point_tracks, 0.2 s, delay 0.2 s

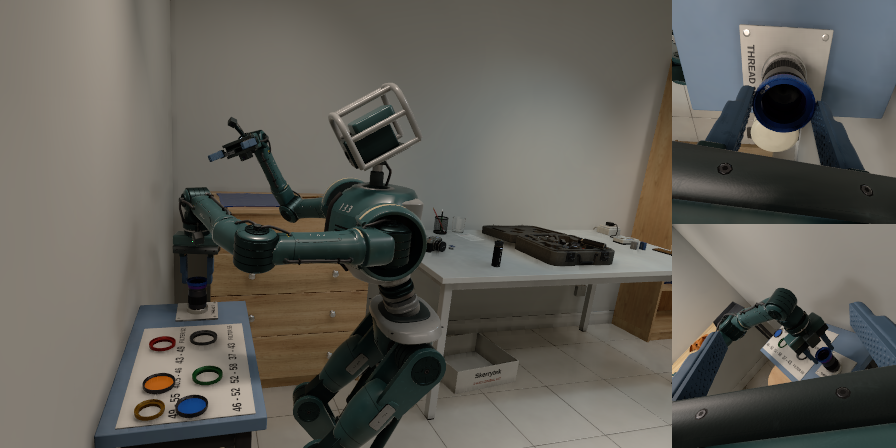R -327 -218 1358, -26 34 -90, -90 25 35, 110. L -361 142 1169, -6 97 23, -99 -4 -11, 52. Base. Camera 524, 7 -97 -23
0: (244.4, 143.7, 1.467)
1: (244.7, 144.0, 1.335)
2: (209.6, 157.4, 1.381)
10: (196.1, 232.9, 1.142)
11: (182.1, 277.1, 1.165)
12: (210.6, 277.8, 1.173)
base: (0.000, 0.000, 0.000)

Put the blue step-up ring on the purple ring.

0: (244.3, 143.7, 1.467)
1: (244.5, 144.0, 1.335)
2: (209.5, 157.4, 1.381)
10: (195.7, 233.4, 1.142)
11: (188.4, 274.4, 1.191)
12: (203.9, 281.5, 1.148)
